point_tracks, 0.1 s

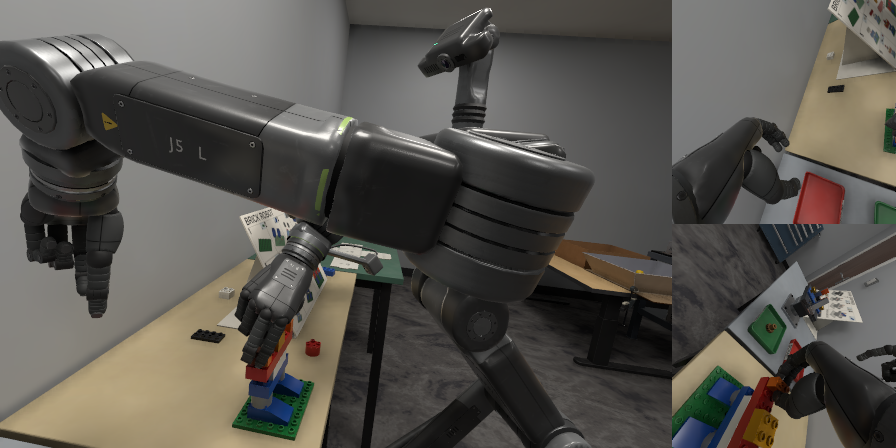R -108 182 477, -44 87 21, -16 15 -98, 10, tips 15 32 124, 23 57 125, 6 57 124, -10 42 56, -22 41 51. L -260 74 365, -10 98 16, 62 19 -76, 49, tips 15 -15 124, 23 -79 125, 6 -78 125, -10 -40 66, -21 -39 60. Base. Camera 390, 10 -98 -16
0: (293.9, 280.5, 0.453)
1: (262.3, 346.2, 0.492)
2: (254.2, 357.2, 0.463)
3: (0.015, 0.032, 0.124)
4: (0.023, 0.057, 0.125)
5: (0.006, 0.057, 0.124)
6: (-0.010, 0.042, 0.056)
7: (-0.022, 0.041, 0.051)
10: (92.3, 180.0, 0.345)
11: (96.7, 303.0, 0.339)
12: (92.2, 280.9, 0.391)
13: (0.015, -0.015, 0.124)
14: (0.023, -0.079, 0.125)
15: (0.006, -0.078, 0.125)
16: (-0.010, -0.040, 0.066)
17: (-0.021, -0.039, 0.060)
base: (0.000, 0.000, 0.000)

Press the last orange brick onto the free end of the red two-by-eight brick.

0: (293.7, 289.0, 0.455)
1: (261.3, 355.2, 0.490)
2: (255.9, 362.9, 0.471)
3: (0.017, 0.054, 0.116)
4: (0.021, 0.047, 0.120)
5: (0.005, 0.048, 0.121)
6: (-0.011, 0.043, 0.056)
7: (-0.022, 0.042, 0.051)
10: (91.6, 179.8, 0.345)
11: (96.1, 302.9, 0.339)
12: (91.7, 280.8, 0.391)
16: (-0.010, -0.040, 0.065)
17: (-0.021, -0.039, 0.059)
